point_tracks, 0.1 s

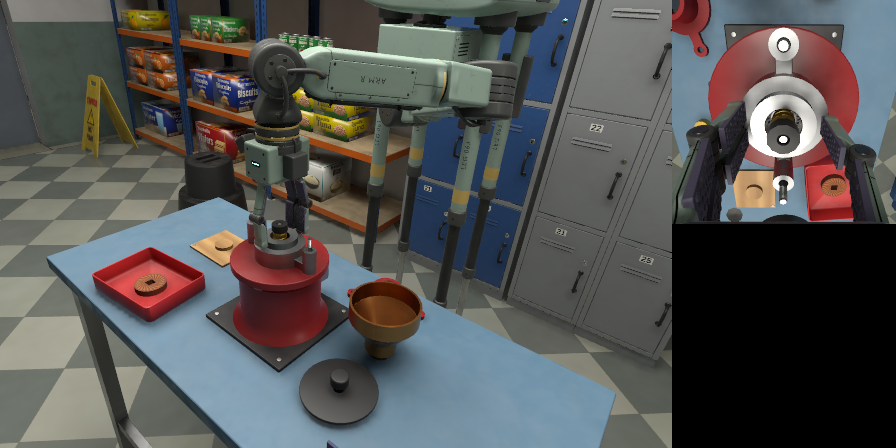R -91 8 680, -4 88 47, -64 34 -69, 65. Camera 512, 5 -88 -47
0: (277.0, 156.4, 0.624)
1: (297.4, 219.0, 0.710)
2: (258.3, 237.3, 0.651)

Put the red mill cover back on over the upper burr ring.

0: (276.1, 142.5, 0.615)
1: (297.4, 207.4, 0.702)
2: (256.6, 225.3, 0.641)
